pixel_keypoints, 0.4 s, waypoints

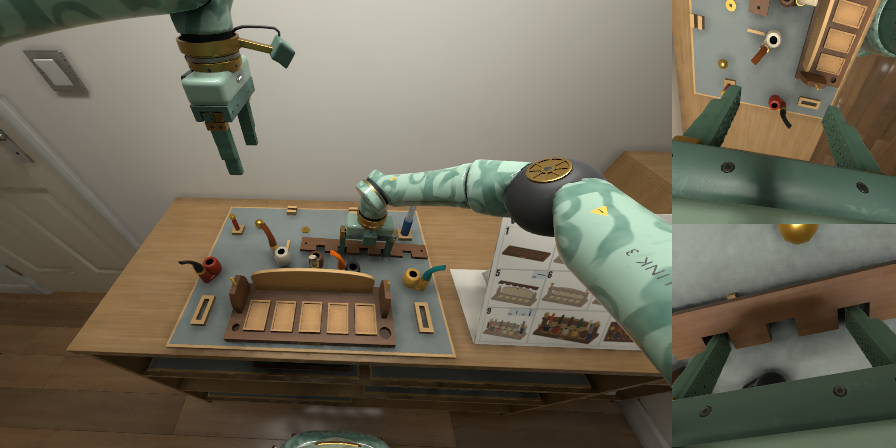R 77 73 676, -4 68 73, 100 7 -1, 109. L -151 -118 400, 0 68 73, -3 73 -68, 78. Base. Camera 578, 0 -68 -73

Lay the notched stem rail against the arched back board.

R533493501514537500541540501 L381264501402407532412377474 B500500500
